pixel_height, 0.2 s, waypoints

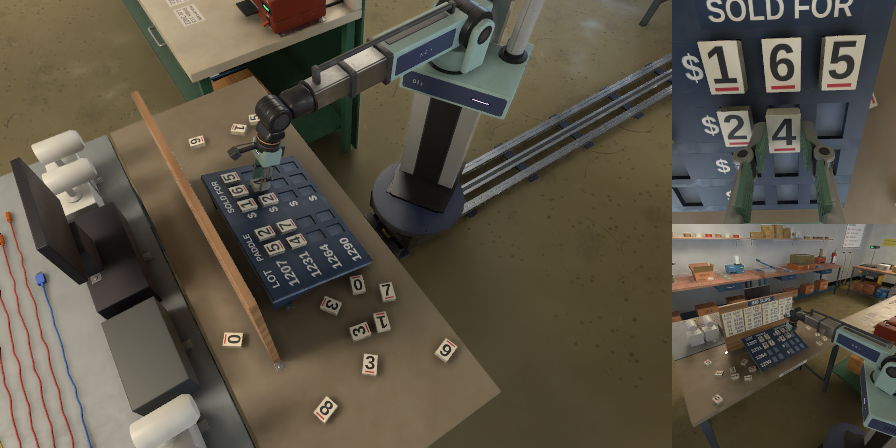R -216 991 762, -26 95 -17, -53 0 85, 33. Base. Camera 1100, 0 85 53, 100 0 0

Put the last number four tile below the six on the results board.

R259183095499501500510 B500500500
